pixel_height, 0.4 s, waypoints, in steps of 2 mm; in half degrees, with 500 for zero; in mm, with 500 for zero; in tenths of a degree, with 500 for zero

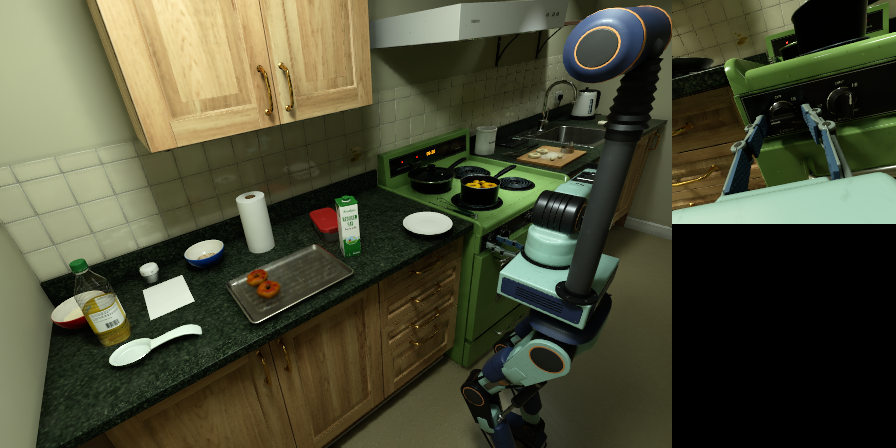R 620 816 1250, -57 0 82, 82 -3 57, 62. Base. Camera 1626, -5 46 89, 100 10 0

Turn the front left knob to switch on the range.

R495242405500500500460 B500500500
